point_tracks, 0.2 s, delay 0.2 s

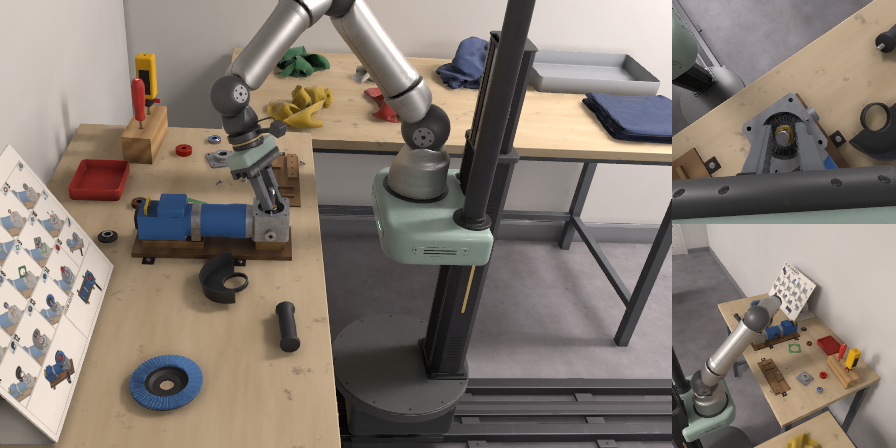R -131 -48 1388, 32 88 35, -43 47 -77, 24. Camera 847, 8 -83 -55
0: (248.4, 144.7, 1.345)
1: (275.5, 194.6, 1.405)
2: (264.4, 204.2, 1.370)

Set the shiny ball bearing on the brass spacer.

0: (248.5, 144.4, 1.345)
1: (276.8, 193.2, 1.408)
2: (263.2, 205.1, 1.366)
